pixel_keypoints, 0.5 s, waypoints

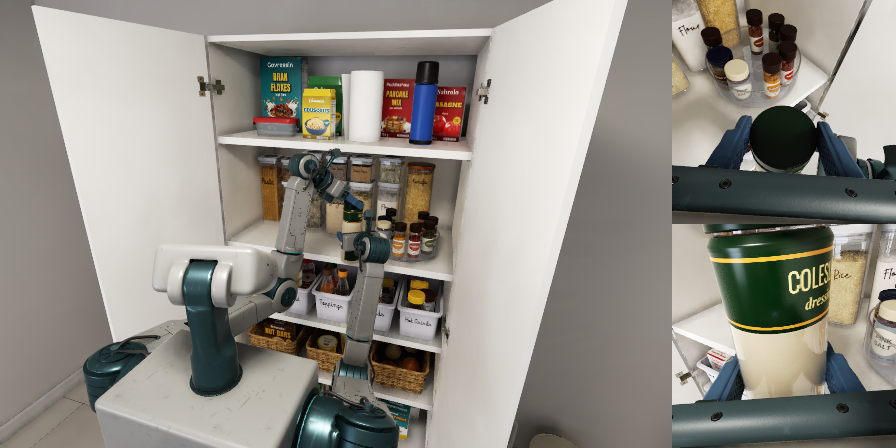R 46 34 1137, -29 -18 94, 96 -8 28, 63. L 55 -68 1082, 69 45 57, 47 32 -82, 61. Camera 1903, 2 -94 -35

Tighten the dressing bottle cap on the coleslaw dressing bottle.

R530525504502515497522511502 L489436507521471502512462497
